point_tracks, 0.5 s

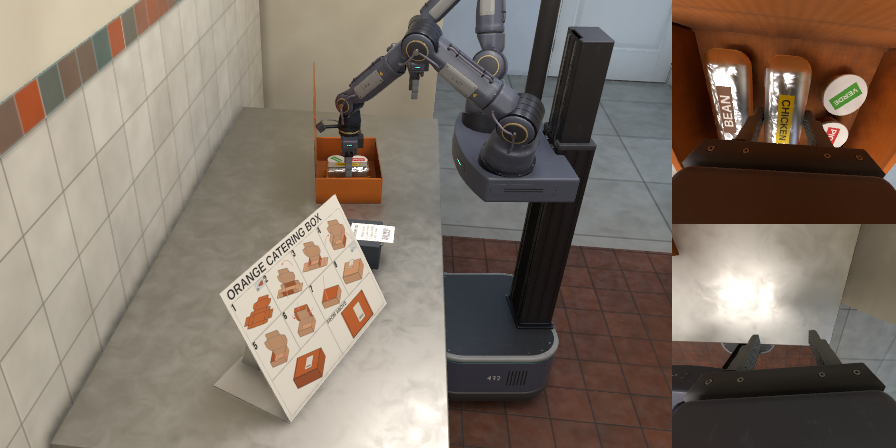R 270 -465 2318, -1 84 55, -1 -55 83, 70. L 38 -176 2078, -2 83 55, -2 -55 83, 56. Base. Camera 1046, 2 -83 -55
0: (414.9, 56.8, 2.252)
1: (413.6, 95.2, 2.280)
2: (410.7, 85.3, 2.355)
10: (348.0, 132.2, 2.011)
11: (346.5, 161.2, 2.109)
12: (347.5, 172.9, 2.046)
base: (0.000, 0.000, 0.000)

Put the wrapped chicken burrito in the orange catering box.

0: (415.0, 56.8, 2.252)
1: (413.7, 95.1, 2.280)
2: (410.8, 85.3, 2.355)
10: (348.0, 138.7, 2.023)
11: (346.5, 167.4, 2.120)
12: (347.4, 178.9, 2.059)
